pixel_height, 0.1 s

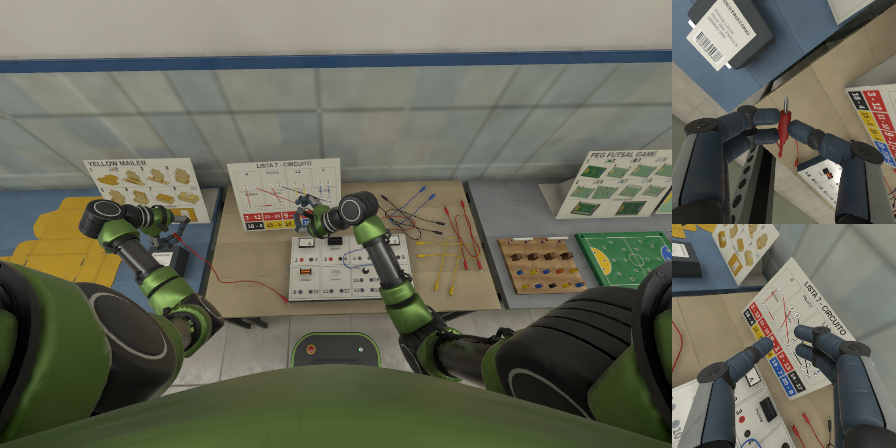R -109 665 400, -60 51 61, 40 -48 78, 23, tips 0 -21 145, 12 19 146, -12 20 146. L -517 769 358, 1 100 0, 63 -1 77, 6, tips 0 12 128, 12 -12 130, -12 -11 130. Base. Head 0 62. Camera 1004, 0 88 47, 100 0 0

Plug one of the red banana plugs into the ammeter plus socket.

R278224298499468484499t500500500i500500500m500500500 L174239251491489489494t500495497i500504498m500504498 B500500500
